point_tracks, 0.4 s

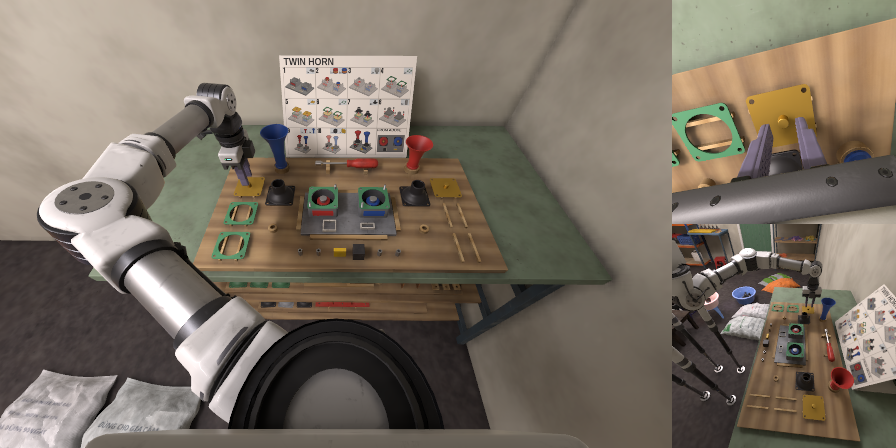R -261 -137 738, 1 61 79, 0 -79 61, 28. Base. Head 0 52. Camera 1424, 0 -61 -79
0: (231.5, 140.1, 0.643)
1: (243.2, 181.7, 0.723)
2: (246.9, 170.4, 0.752)
base: (0.000, 0.000, 0.000)
head: (0.001, 0.914)

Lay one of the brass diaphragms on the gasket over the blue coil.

0: (232.4, 142.8, 0.648)
1: (243.9, 183.8, 0.729)
2: (247.5, 172.5, 0.758)
